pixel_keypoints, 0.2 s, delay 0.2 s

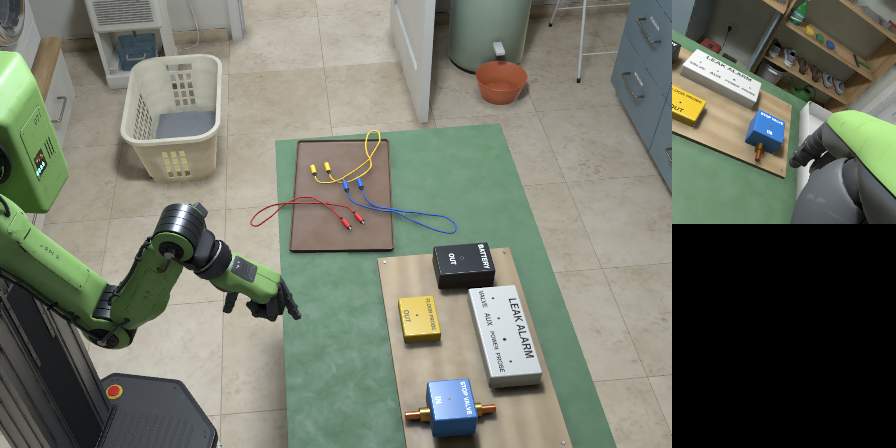R -123 145 1315, 3 69 72, 99 8 -13, 72, tips 15 -12 123, 16 105 124, 6 44 78, -10 40 72. Base. Camera 1336, -3 -70 -72

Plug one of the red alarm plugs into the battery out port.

R419563505401629504452636505t500500500i500501500m500499497r500500495
